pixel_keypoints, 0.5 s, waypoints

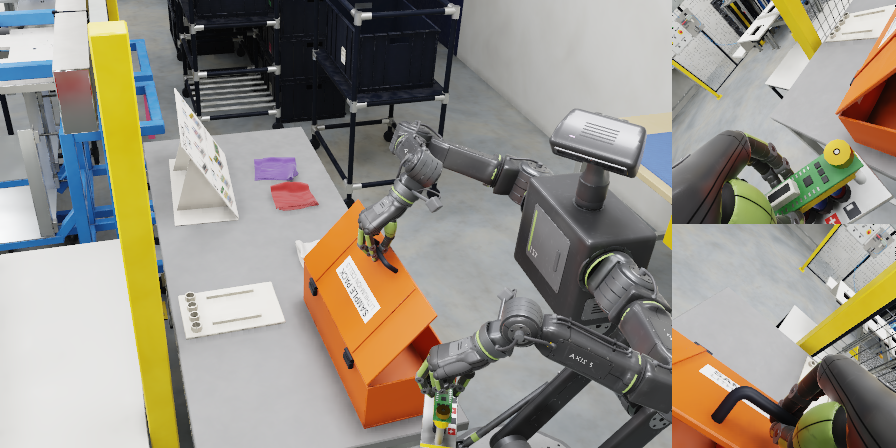R 91 69 1663, -1 83 56, -95 17 -27, 0, tips 15 42 123, 19 52 126, 6 48 122, -10 43 56, -22 41 51. L 200 303 1363, -3 83 55, 98 12 -13, 26, tips 16 -29 124, 24 -70 125, 5 -69 125, -10 -43 56, -22 -42 51. Base. Camera 1257, 3 -83 -55

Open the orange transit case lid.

R526466486529533486521535487t499517493i500483493m499496498r500500500l501500500 L615670499616746500599741499t502465485i498519494m500517494r500501500l500500500 B500500500
